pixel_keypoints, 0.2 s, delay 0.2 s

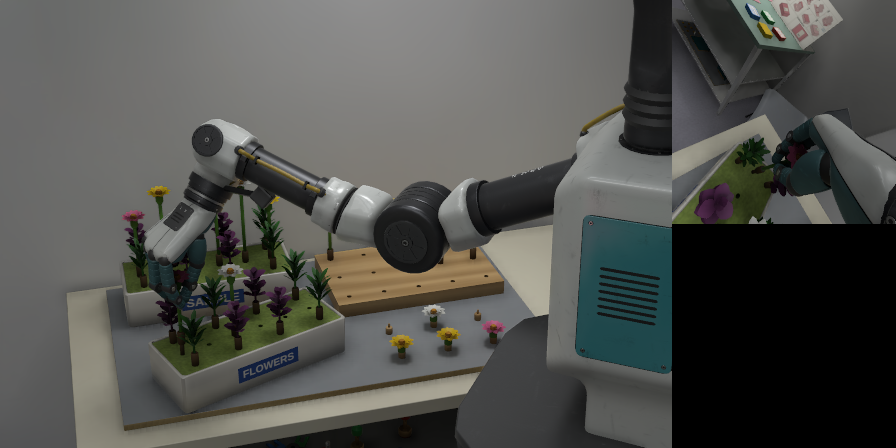R -223 104 1604, -2 88 48, -75 30 -59, 0, tips 15 41 123, 24 53 124, 5 47 122, -10 43 56, -22 42 51. Base. Camera 989, -2 -89 -46

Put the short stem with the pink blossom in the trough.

R339495497354596501331612493t500480501i500518501m500520502r500499502l501499501
